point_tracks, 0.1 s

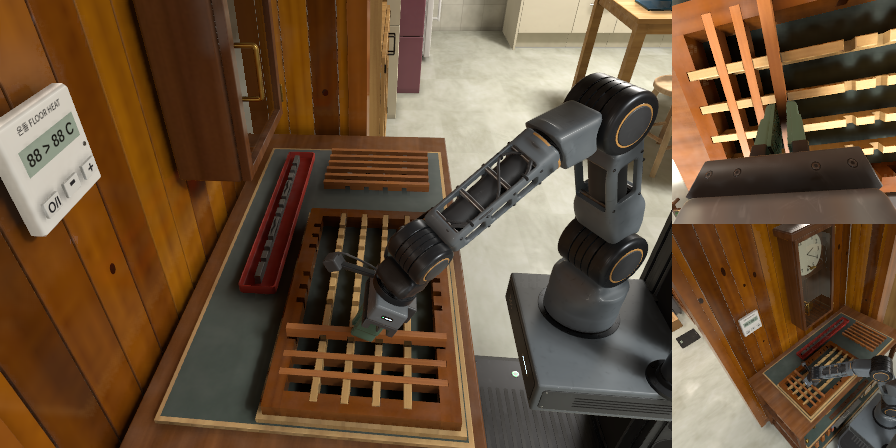R 48 172 818, -39 70 60, 11 -61 79, 11. Camera 1488, -3 -80 -61
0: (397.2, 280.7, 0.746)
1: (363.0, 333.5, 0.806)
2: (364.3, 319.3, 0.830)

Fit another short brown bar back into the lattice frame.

0: (396.9, 285.5, 0.752)
1: (363.2, 335.0, 0.816)
2: (364.1, 325.7, 0.832)
